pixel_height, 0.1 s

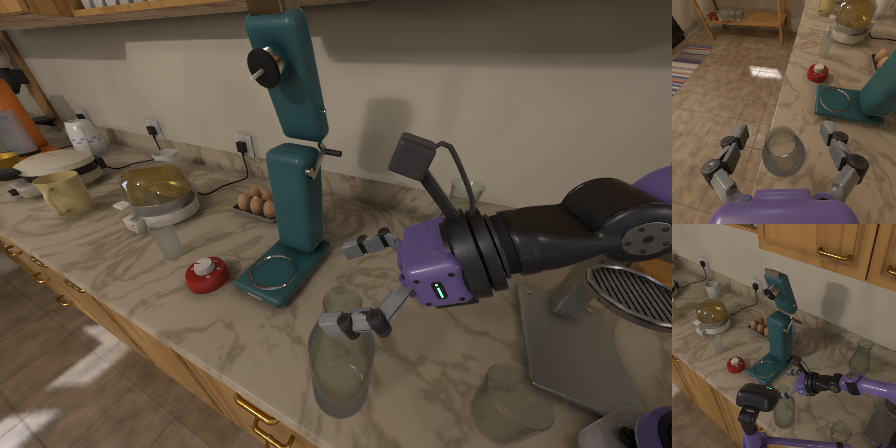R 0 190 164, -84 51 19, 22 -1 98, 82. Camera 423, 0 58 82, 100 0 0

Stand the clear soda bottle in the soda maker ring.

R340299213498498496500
